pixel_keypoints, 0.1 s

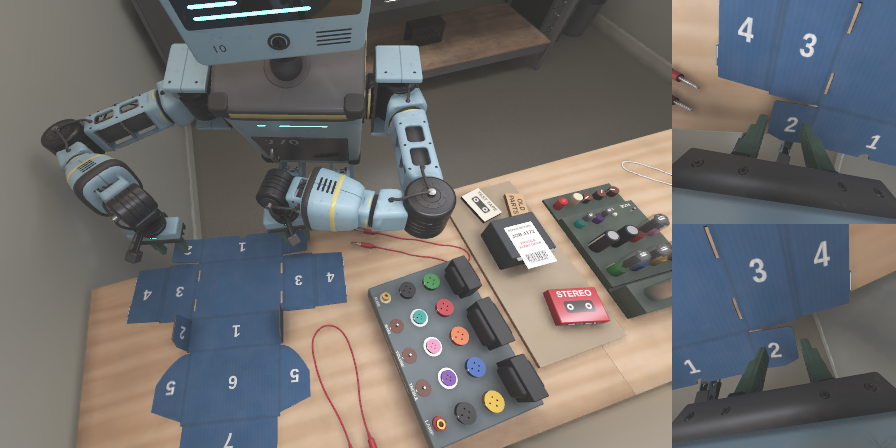R -432 66 835, -3 51 86, -100 7 -7, 45. L -105 34 840, 10 50 86, -99 13 4, 45. Base. Camera 795, -3 -50 -86

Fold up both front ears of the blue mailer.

R307507510349535504326541515 L462483511451520504475518515 B500500500
